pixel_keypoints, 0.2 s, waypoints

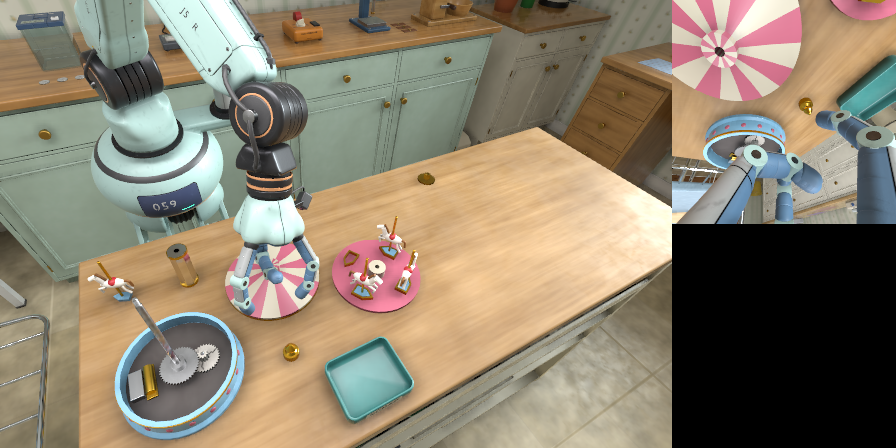R -100 96 527, -8 92 39, 55 37 -75, 64, tips 0 27 106, 40 23 147, -40 23 147. Base. Camera 548, 3 -70 -71

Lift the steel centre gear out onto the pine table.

R423493490415582498427632478t500500498i500501500m500500500 B500500500
